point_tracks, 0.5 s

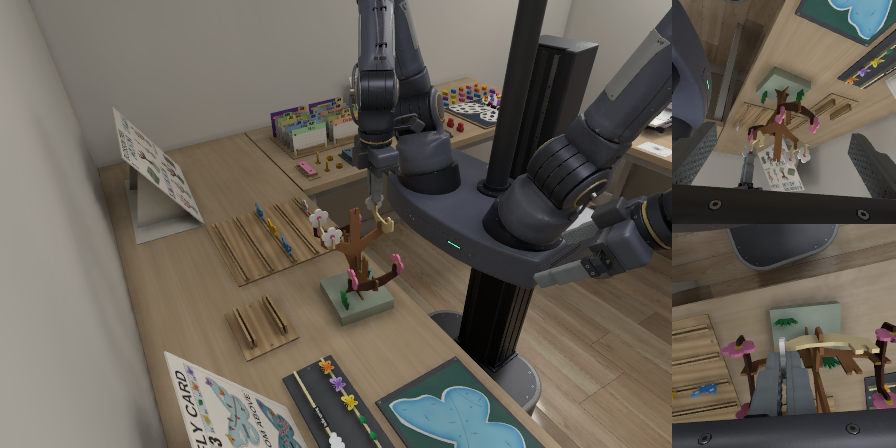R 83 -62 922, 4 81 59, 38 53 -76, 4. L 326 47 630, -49 36 79, -64 47 -61, 110. Base. Camera 731, -4 -81 -58
0: (374.7, 142.0, 0.852)
1: (371.4, 191.1, 0.931)
2: (376.3, 196.4, 0.913)
10: (646.4, 226.7, 0.535)
11: (543.4, 279.9, 0.591)
12: (572.3, 233.9, 0.670)
base: (0.000, 0.000, 0.000)

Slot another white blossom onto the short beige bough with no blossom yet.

0: (374.6, 144.7, 0.856)
1: (371.6, 193.7, 0.934)
2: (375.9, 198.2, 0.919)
10: (646.4, 226.6, 0.535)
11: (543.4, 279.9, 0.591)
12: (572.3, 233.9, 0.670)
